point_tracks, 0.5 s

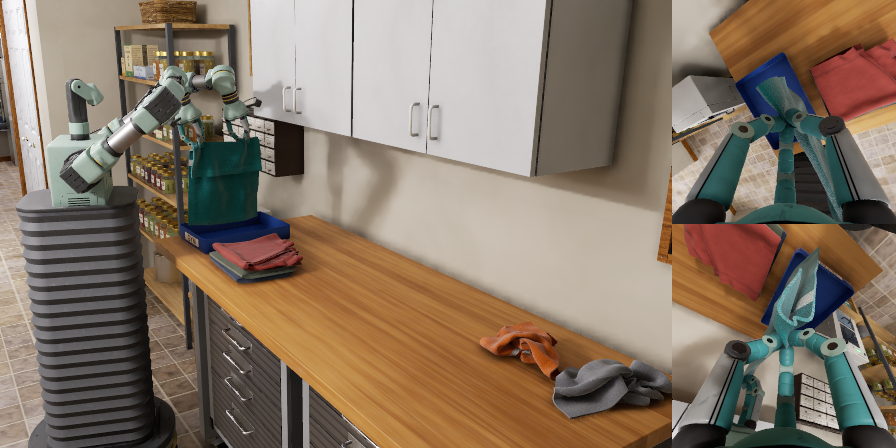R -488 -288 2256, 27 85 45, -56 -24 79, 6, tips 0 -9 147, 12 5 146, -7 8 146. L -337 -317 2356, 27 85 44, 56 23 -79, 3, tips 0 10 147, -1 -7 144, -10 -2 145. Base. Camera 765, 1 -96 -28
0: (185.6, 111.0, 2.202)
1: (199.7, 142.8, 2.246)
2: (196.9, 141.8, 2.266)
3: (0.000, -0.009, 0.147)
4: (0.012, 0.005, 0.146)
5: (-0.007, 0.008, 0.146)
10: (233.6, 107.9, 2.303)
11: (246.0, 138.4, 2.347)
12: (243.3, 137.6, 2.365)
13: (0.000, 0.010, 0.147)
14: (-0.001, -0.007, 0.144)
15: (-0.010, -0.002, 0.145)
base: (0.000, 0.000, 0.000)

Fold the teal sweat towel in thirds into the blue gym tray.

0: (185.6, 111.0, 2.202)
1: (200.3, 143.1, 2.242)
2: (196.2, 141.6, 2.271)
3: (0.000, 0.014, 0.132)
4: (-0.015, -0.009, 0.127)
5: (0.016, -0.009, 0.126)
10: (233.8, 108.2, 2.304)
11: (247.2, 138.8, 2.343)
12: (242.7, 137.6, 2.372)
13: (0.000, -0.013, 0.133)
14: (-0.018, 0.011, 0.126)
15: (0.014, 0.008, 0.128)
base: (-0.006, 0.040, -0.016)
